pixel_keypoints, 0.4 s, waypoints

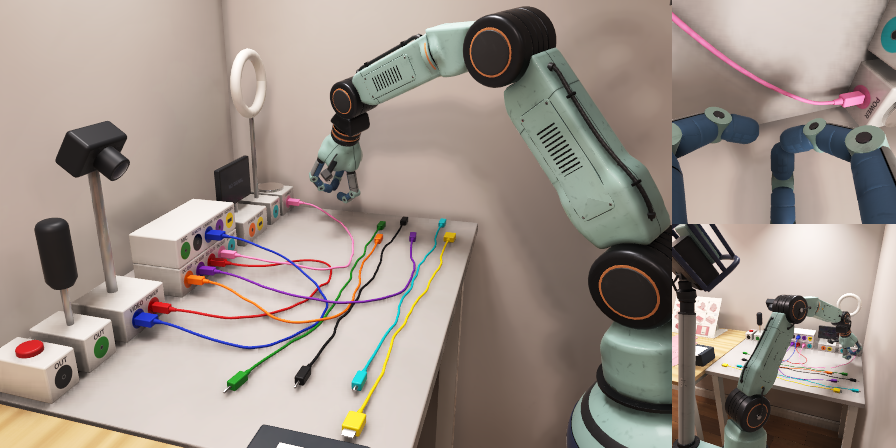R -10 -75 1304, -19 68 71, -63 -64 44, 12, tips 0 -29 133, 6 2 134, -7 3 134. Base. Camera 446, -2 -94 -35

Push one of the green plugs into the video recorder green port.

R514390482508456488504447486t500501500i497500498m503499498 B500500500
